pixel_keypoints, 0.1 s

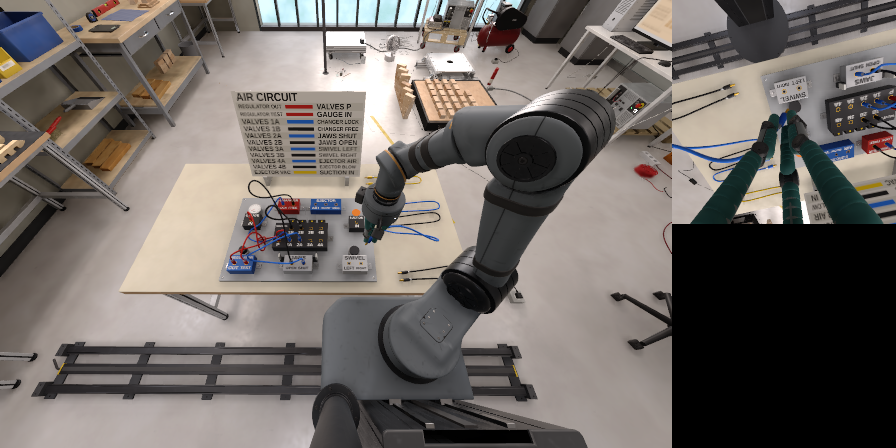R 109 41 708, -6 55 83, -87 38 -31, 15. Base. Head 0 57. Camera 842, 0 -54 -84

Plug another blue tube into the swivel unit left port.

R528492493530519495525523505 B500500500
